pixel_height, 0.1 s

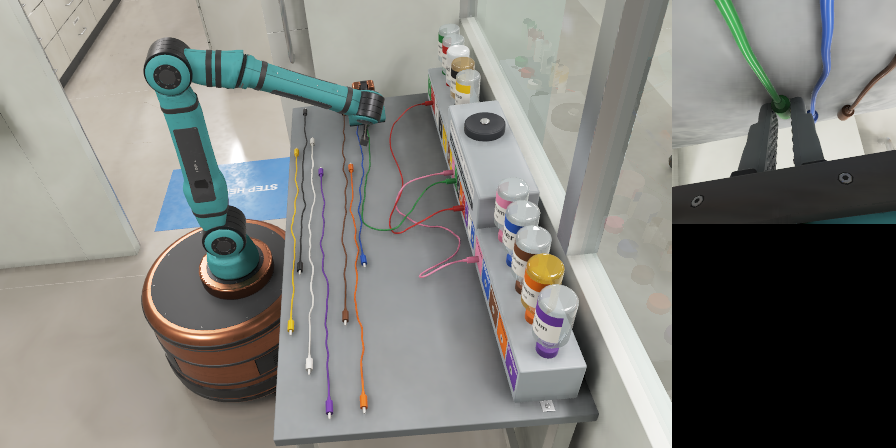R -19 1015 1578, -5 68 73, -100 0 -7, 13. Camera 1031, -8 68 73, 99 11 0

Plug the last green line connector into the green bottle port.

R365113043500505500487
